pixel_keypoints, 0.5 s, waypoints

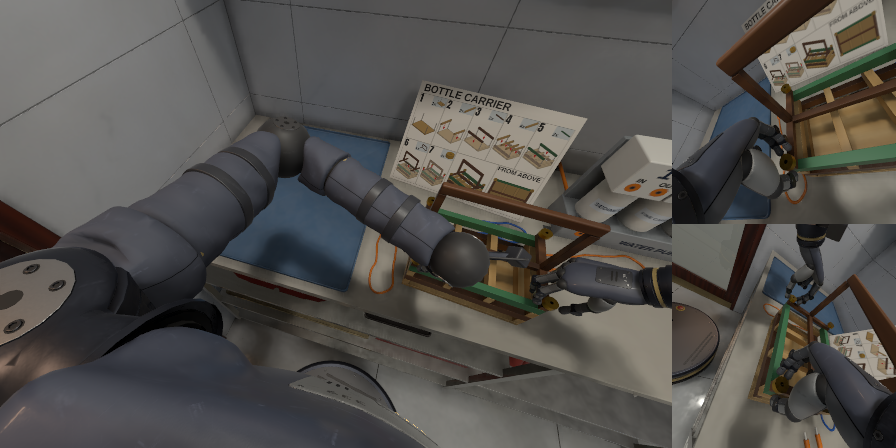R 426 155 509, 1 57 82, -83 -46 33, 31, tips 15 24 124, 24 69 125, 7 70 125, -10 40 66, -21 39 60. L 182 73 564, 1 57 82, -2 82 -57, 30, tips 16 -24 124, 24 -69 125, 6 -69 125, -10 -40 66, -21 -39 60. Base. Head 25 55. Camera 643, 0 -57 -82

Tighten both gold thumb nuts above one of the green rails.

R764579501726625503702606498t500504500i500496500m500496500r500500500l500500500 L598503501583563504580537497t499497500i500504500m500504500r500499499l500500500 B500500500 E501499
